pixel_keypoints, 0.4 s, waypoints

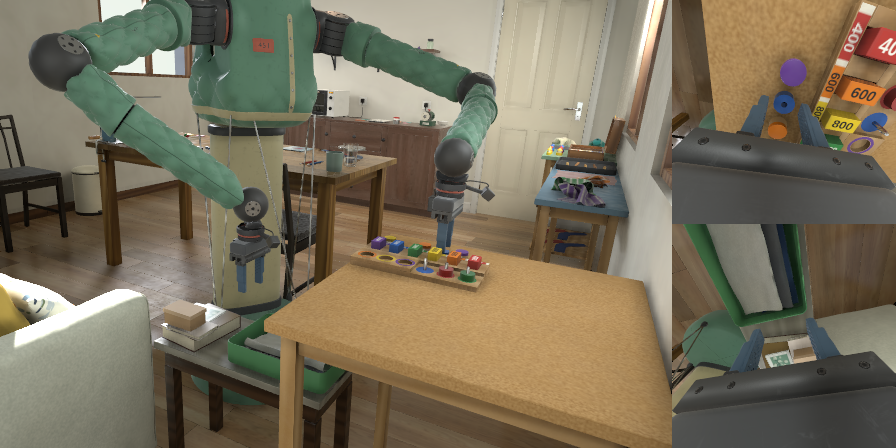R -220 152 1267, -5 96 28, -46 23 -86, 60. L 257 49 1171, -5 96 28, -45 23 -86, 42. Base. Camera 1151, 5 -96 -28

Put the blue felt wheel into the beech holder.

R414520500 L611464503 B500500500
